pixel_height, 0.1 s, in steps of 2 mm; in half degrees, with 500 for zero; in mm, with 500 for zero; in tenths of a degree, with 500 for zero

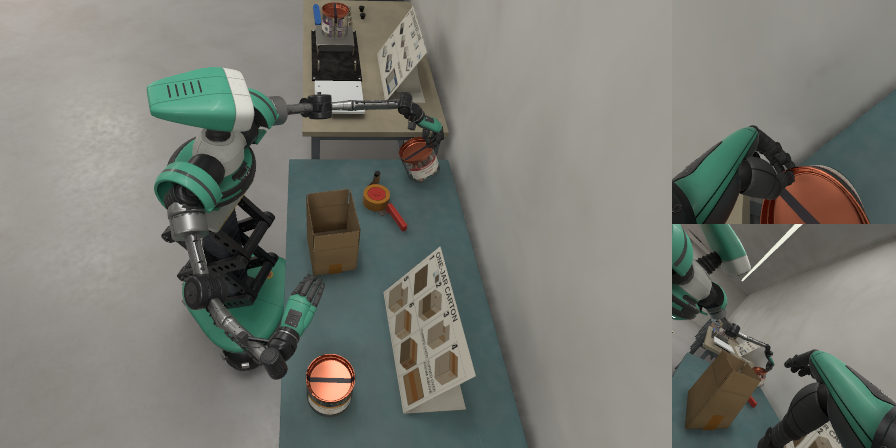R -42 1127 673, 27 64 71, 23 -76 60, 96, tips 15 -12 123, 21 106 124, 4 107 125, -13 107 122, -28 105 102. L 434 1248 1463, 15 99 -1, -99 16 4, 0, tips 15 -39 124, 23 -52 126, 4 -56 123, -12 -51 121, -28 -52 109. Base. Camera 2209, 3 77 64, 100 -4 0

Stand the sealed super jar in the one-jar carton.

R304297541500500500499t500500500i500500500m500500500r500500500l500500500 L433135503500500505500t504469484i496519491m500503499r501502499l500500500 B500500500
